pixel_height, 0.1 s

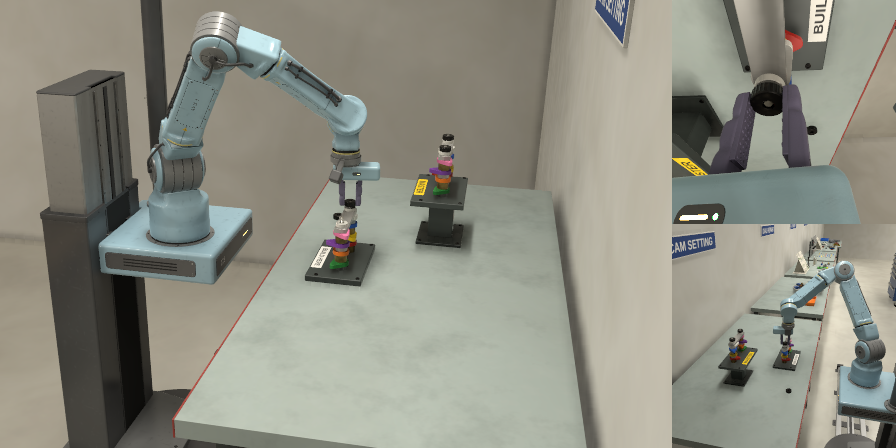R 33 642 1762, 0 100 0, -100 0 2, 24. Base. Camera 783, 1 37 93, 100 -2 0

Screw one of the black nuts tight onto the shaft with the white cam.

R345198141500554500490 B500500500
